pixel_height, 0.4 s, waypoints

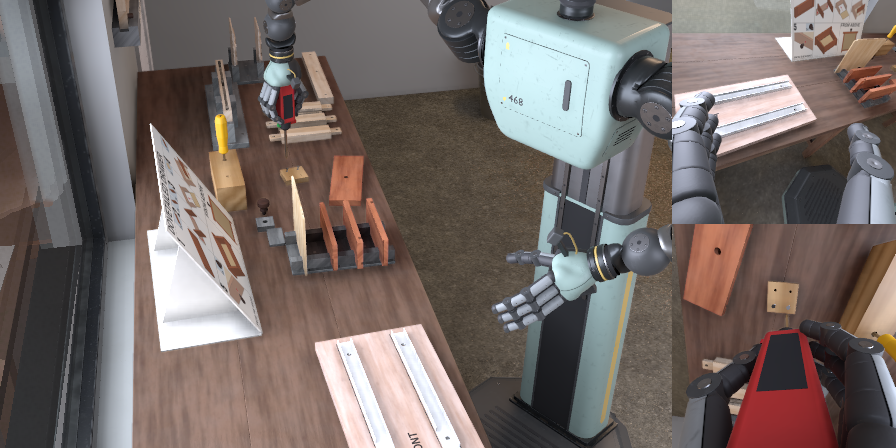R -146 1023 2080, 1 100 1, -88 2 -48, 36, tips 0 -25 144, 23 24 147, 0 29 146, -23 27 147. L 282 953 1255, -84 48 26, 24 -12 97, 126, tips 0 76 145, 23 -74 147, 0 -74 147, -23 -74 147. Base. Camera 1204, -1 55 84, 100 2 0

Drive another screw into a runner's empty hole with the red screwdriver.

R285112181501500501485t500531486i500480493m500489497r500481495 L511285251500500500500 B500500500
